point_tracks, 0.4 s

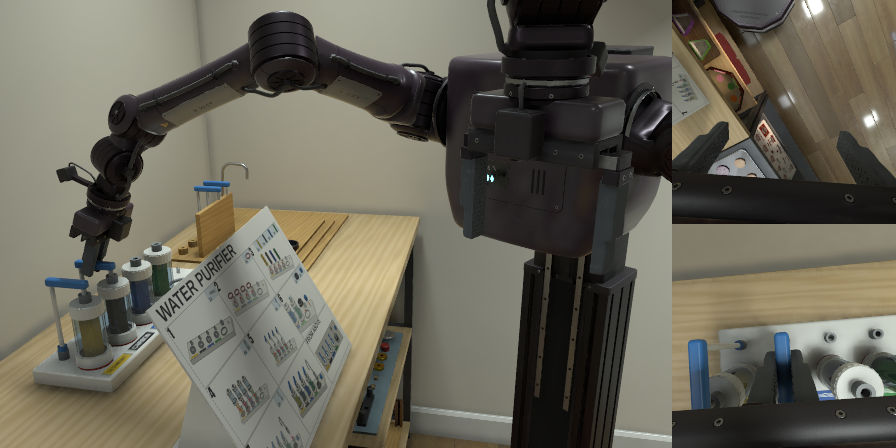R -431 75 1105, -35 86 38, 23 -32 92, 13. L 168 13 534, 2 95 32, 68 22 -70, 110. Base. Camera 1363, -2 -95 -32
0: (104.9, 206.4, 1.060)
1: (85.1, 269.0, 1.090)
2: (96.2, 261.8, 1.121)
10: (544.0, 95.5, 0.496)
11: (607.2, 257.6, 0.489)
12: (469.0, 221.4, 0.580)
base: (0.000, 0.000, 0.000)

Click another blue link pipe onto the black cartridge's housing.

0: (104.7, 205.1, 1.060)
1: (82.2, 270.0, 1.081)
2: (99.6, 258.9, 1.129)
10: (544.9, 95.5, 0.496)
11: (608.0, 257.6, 0.489)
12: (469.7, 221.3, 0.580)
